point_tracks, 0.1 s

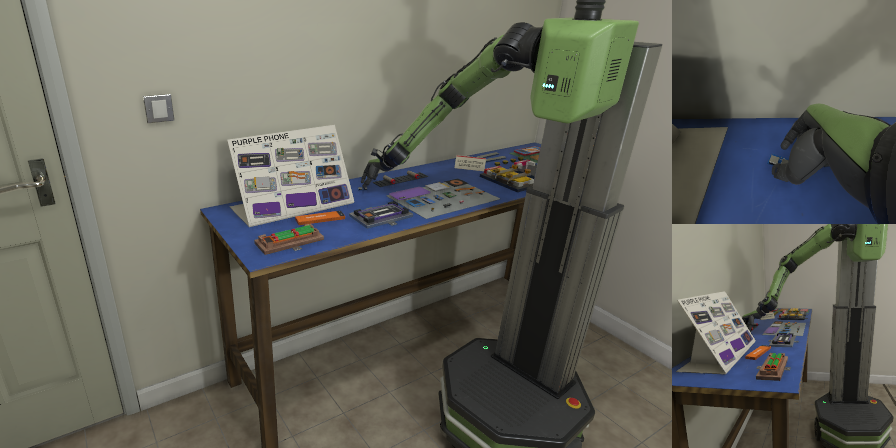R 112 -165 1926, -47 78 41, -9 -51 86, 14, tips 15 27 124, 15 68 126, 6 43 74, -10 40 66. Base. Camera 722, 1 -90 -44
0: (378.4, 156.5, 1.877)
1: (363.7, 183.5, 1.911)
2: (362.5, 179.8, 1.941)
3: (0.015, 0.027, 0.124)
4: (0.015, 0.068, 0.126)
5: (0.006, 0.043, 0.074)
6: (-0.010, 0.040, 0.066)
base: (0.000, 0.000, 0.000)

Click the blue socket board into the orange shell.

0: (377.7, 158.6, 1.882)
1: (363.3, 185.5, 1.918)
2: (362.2, 182.0, 1.945)
3: (0.015, 0.030, 0.124)
4: (0.015, 0.065, 0.126)
